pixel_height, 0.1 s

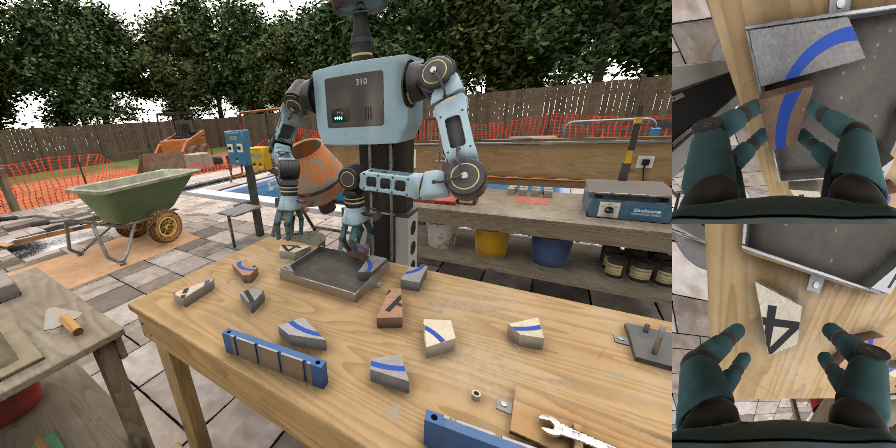R -187 373 991, -8 99 -15, -31 -17 -94, 80, tips 19 -48 131, 19 48 131, -19 48 131, -19 -48 131. L 39 388 874, 1 100 0, -65 0 -76, 39, tips 19 27 130, 19 -28 131, -19 -24 131, -19 21 130. Base. Camera 458, -2 33 94, 100 7 0

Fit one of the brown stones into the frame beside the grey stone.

R289232085500500500501t500500500i500500500m500500500r500500500 L356249060500500500485t500469487i500547473m500541474r500461477 B500500500
